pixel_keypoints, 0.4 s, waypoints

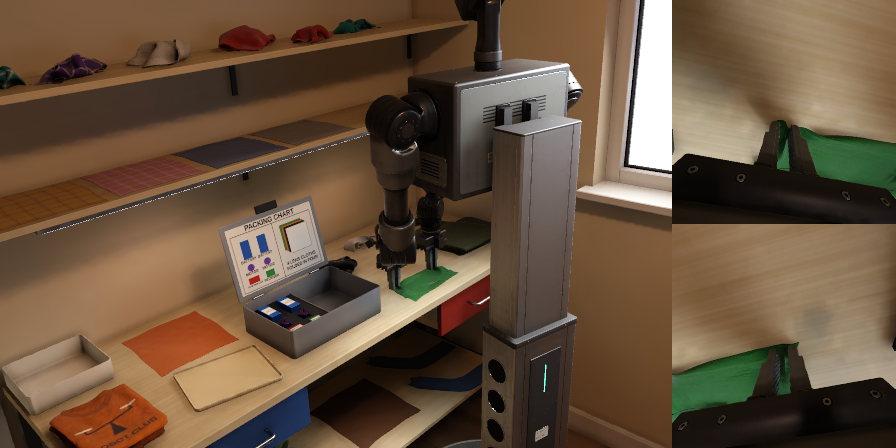R 328 140 2195, 7 93 37, 73 -30 62, 13. L 189 197 2077, 7 93 37, 73 -30 62, 13. Base. Camera 1746, -7 -93 -36

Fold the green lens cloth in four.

R592512499591562500595559497 L557539502560586500555591504 B500500501
